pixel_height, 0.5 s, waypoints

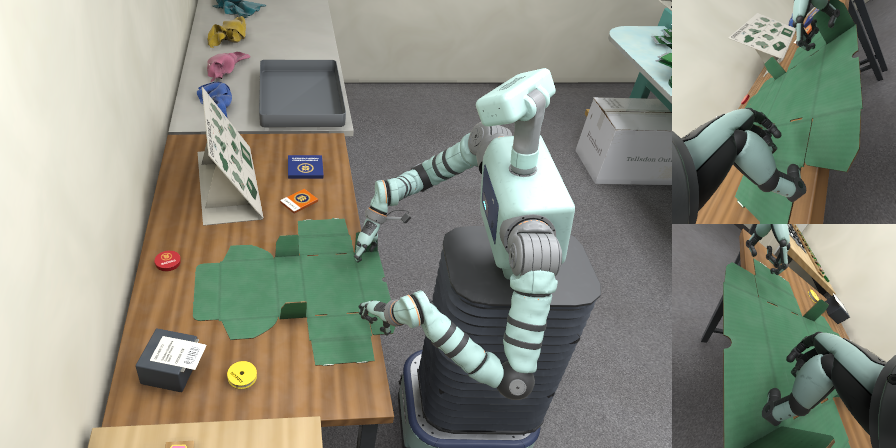R 141 1250 1328, -1 100 1, -62 0 -78, 28, tips 13 11 91, 13 68 92, 5 37 62. L 153 1255 1071, -11 99 9, 77 14 -62, 28, tips 13 -11 91, 13 -68 91, 6 -36 63. Base. Camera 1292, 3 65 76, 100 -4 0

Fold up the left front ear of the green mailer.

R362261019499499499500t500500500i500500500m500500501 L370329016500499500500t500500500i500500500m500500500 B500500500
